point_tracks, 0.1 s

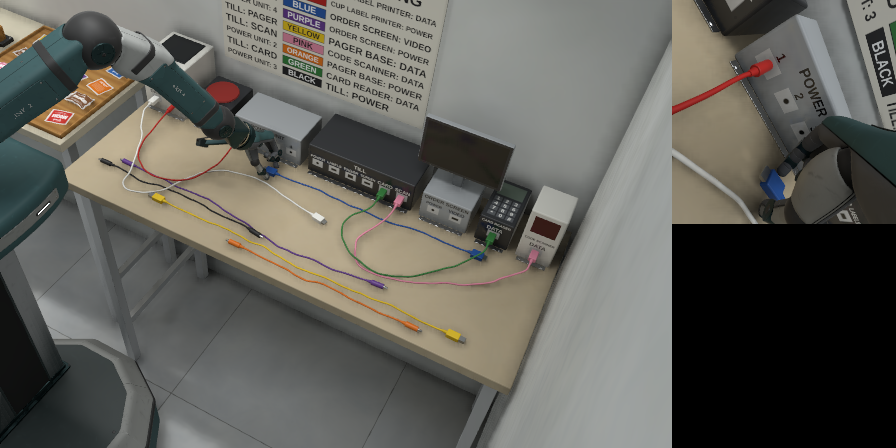R -160 -135 1697, 27 77 58, 47 -63 62, 18, tips 14 24 124, 15 69 125, 6 43 75. Base. Camera 2039, 6 -67 -74
0: (253.0, 126.5, 1.627)
1: (265.6, 172.5, 1.685)
2: (273.7, 163.5, 1.708)
3: (0.014, 0.024, 0.124)
4: (0.015, 0.069, 0.125)
5: (0.006, 0.043, 0.075)
base: (0.000, 0.000, 0.000)

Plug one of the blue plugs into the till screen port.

0: (252.9, 126.9, 1.628)
1: (266.2, 172.1, 1.688)
2: (272.8, 164.8, 1.707)
3: (0.015, 0.029, 0.124)
4: (0.015, 0.065, 0.125)
